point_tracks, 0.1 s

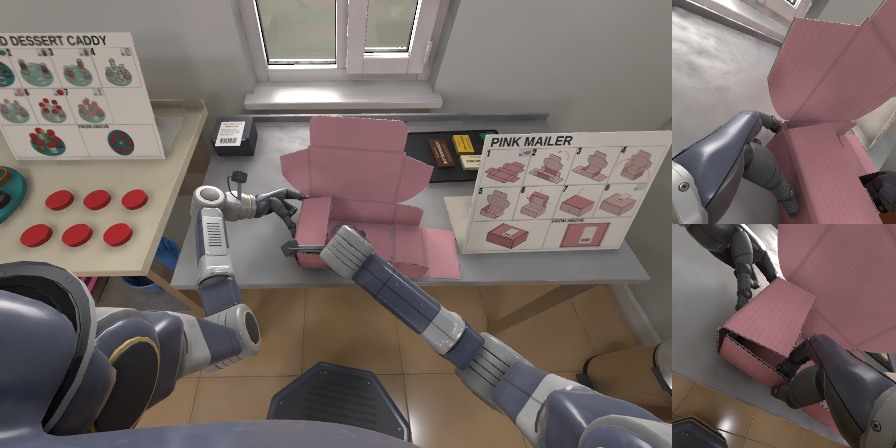R 8 83 688, 0 62 79, 5 -79 62, 2, tips 15 28 126, 22 46 123, 6 45 120, -10 43 56, -22 42 51. L -80 -23 747, 85 49 16, -24 65 -72, 96, tips 1 17 118, 23 -97 127, 6 -106 126, -10 -41 66, -21 -39 59. Base. Head 10 57. Camera 1427, 0 -55 -84
0: (339.0, 227.4, 0.593)
1: (338.1, 261.3, 0.681)
2: (338.5, 253.4, 0.694)
3: (0.015, 0.028, 0.126)
4: (0.022, 0.046, 0.123)
5: (0.006, 0.045, 0.120)
6: (-0.010, 0.043, 0.056)
7: (-0.022, 0.042, 0.051)
10: (263.9, 190.9, 0.727)
11: (297.4, 228.9, 0.705)
12: (311.3, 201.2, 0.788)
13: (0.001, 0.017, 0.118)
14: (0.023, -0.097, 0.127)
15: (0.006, -0.106, 0.126)
16: (-0.010, -0.041, 0.066)
17: (-0.021, -0.039, 0.059)
base: (0.000, 0.000, 0.000)
head: (0.182, 0.986)

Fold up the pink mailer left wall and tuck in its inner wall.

0: (339.0, 227.6, 0.585)
1: (337.7, 262.1, 0.672)
2: (338.6, 251.2, 0.690)
3: (0.017, 0.028, 0.125)
4: (0.023, 0.055, 0.124)
5: (0.006, 0.053, 0.122)
6: (-0.010, 0.043, 0.057)
10: (264.2, 191.9, 0.726)
11: (298.0, 230.0, 0.706)
12: (311.5, 201.5, 0.788)
13: (-0.005, 0.013, 0.117)
14: (0.022, -0.095, 0.127)
16: (-0.010, -0.041, 0.065)
